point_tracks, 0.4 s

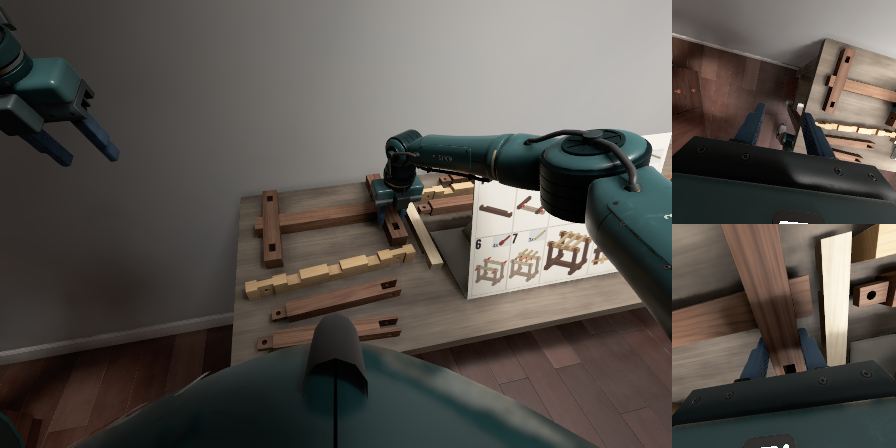R 139 -13 710, 1 66 75, 98 -14 12, 40. L -352 -100 390, -5 46 88, 98 -15 14, 51. Base. Head 0 48. Camera 1350, 0 -67 -74
0: (396.8, 181.6, 0.620)
1: (378.0, 219.5, 0.706)
2: (400.3, 216.2, 0.713)
10: (-2.0, 71.8, 0.284)
11: (112.6, 149.5, 0.395)
12: (57.2, 155.2, 0.385)
base: (0.000, 0.000, 0.000)
head: (-0.001, 0.837)

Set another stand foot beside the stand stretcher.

0: (396.7, 185.2, 0.625)
1: (380.0, 222.0, 0.713)
2: (398.3, 219.3, 0.718)
10: (-2.2, 71.7, 0.284)
11: (112.5, 149.5, 0.395)
12: (57.1, 155.2, 0.385)
head: (-0.003, 0.835)
